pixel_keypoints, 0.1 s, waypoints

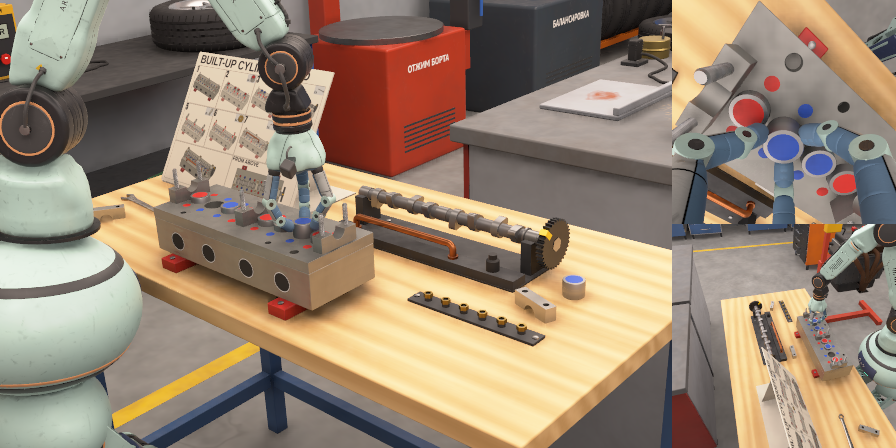R -53 -6 1422, 8 93 37, -82 -14 55, 29, tips 0 -23 146, 19 11 146, -19 11 146. Base. Camera 655, -6 -92 -38

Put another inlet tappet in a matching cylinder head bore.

R458383500477495501455489499t500500500i500500500m500500500 B500500500
